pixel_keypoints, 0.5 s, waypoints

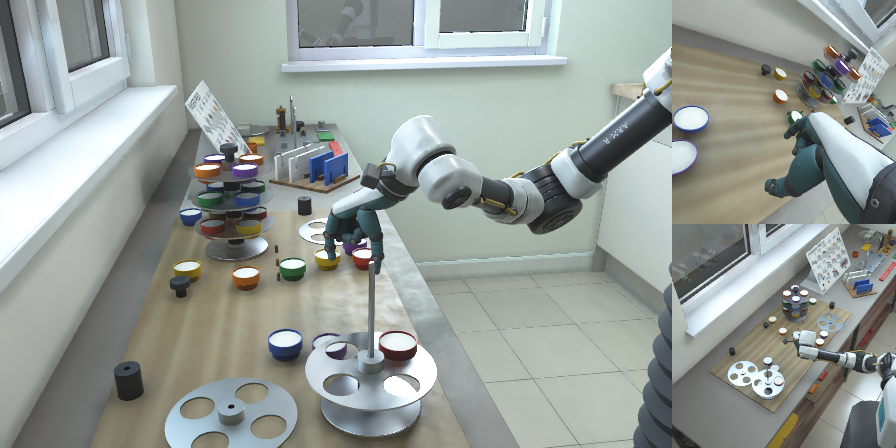R 27 57 945, -2 95 33, -79 -21 57, 47, tips 15 4 125, 15 89 126, 6 44 74, -10 40 66, -22 39 59. Base. Camera 504, -1 -93 -36

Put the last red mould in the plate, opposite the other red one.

R518443504533557504499542504t500500500i500500500m500500500r500500500l500500500 B513513481
